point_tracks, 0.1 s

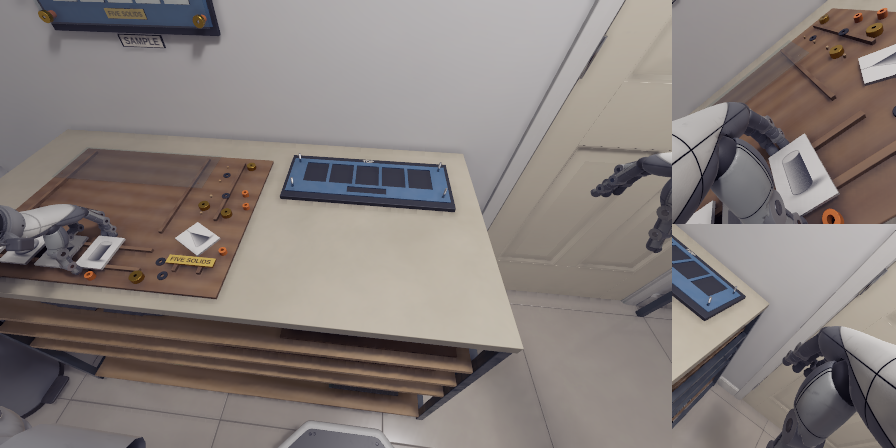R 481 -15 482, 0 67 75, 2 -75 66, 104, tips 9 -10 133, 25 112 135, 6 113 135, -11 113 131. L -510 54 610, 0 66 75, -11 74 -66, 78, tips 11 -3 134, 26 -97 136, 7 -97 135, -11 -43 71. Base. Camera 516, 0 -67 -75
0: (690.5, 153.0, 0.393)
1: (650.8, 243.6, 0.441)
2: (602.3, 189.2, 0.524)
3: (0.009, -0.010, 0.133)
4: (0.025, 0.112, 0.135)
5: (0.006, 0.113, 0.135)
6: (-0.011, 0.113, 0.131)
10: (50.5, 208.4, 0.520)
11: (76.1, 268.2, 0.578)
12: (107.0, 230.8, 0.642)
13: (0.011, -0.003, 0.134)
14: (0.026, -0.097, 0.136)
15: (0.007, -0.097, 0.135)
16: (-0.011, -0.043, 0.071)
base: (0.000, 0.000, 0.000)

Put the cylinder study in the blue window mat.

0: (690.5, 152.9, 0.393)
1: (650.6, 243.5, 0.441)
2: (602.2, 189.1, 0.524)
10: (50.2, 208.1, 0.520)
11: (78.7, 264.5, 0.583)
12: (104.6, 233.3, 0.637)
13: (0.011, -0.015, 0.134)
14: (0.025, -0.093, 0.136)
15: (0.007, -0.094, 0.135)
16: (-0.011, -0.044, 0.068)
